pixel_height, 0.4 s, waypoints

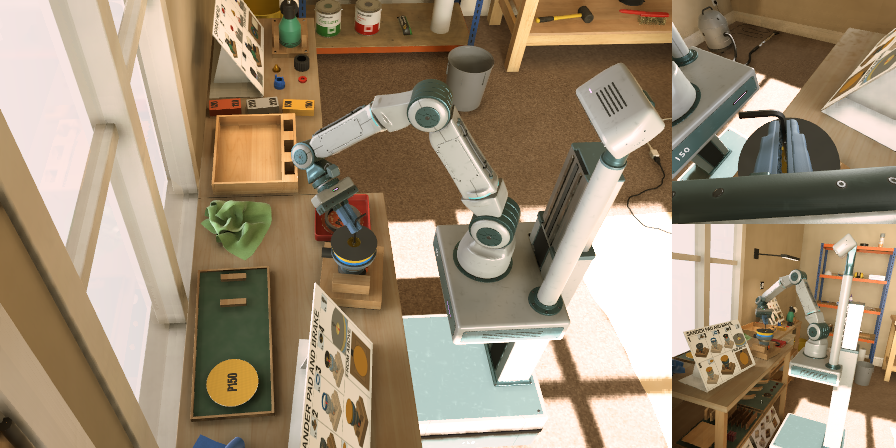R 81 1301 1083, 55 50 -67, -78 1 -63, 5. Base. Camera 1530, 2 77 64, 100 -2 0

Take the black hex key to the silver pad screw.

R354227228500516501495 B500500500
